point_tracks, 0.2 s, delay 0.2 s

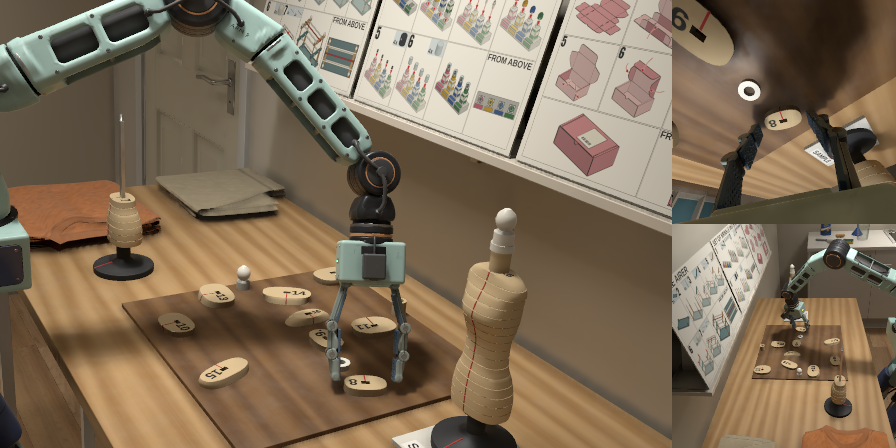R 44 207 1201, -4 100 -5, 99 4 10, 77. Base. Camera 634, 7 -94 -33
0: (368.5, 283.3, 1.206)
1: (332.3, 365.5, 1.196)
2: (398.5, 367.2, 1.205)
base: (0.000, 0.000, 0.000)

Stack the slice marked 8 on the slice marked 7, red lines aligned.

0: (367.9, 289.3, 1.210)
1: (332.0, 371.3, 1.200)
2: (398.0, 372.8, 1.209)
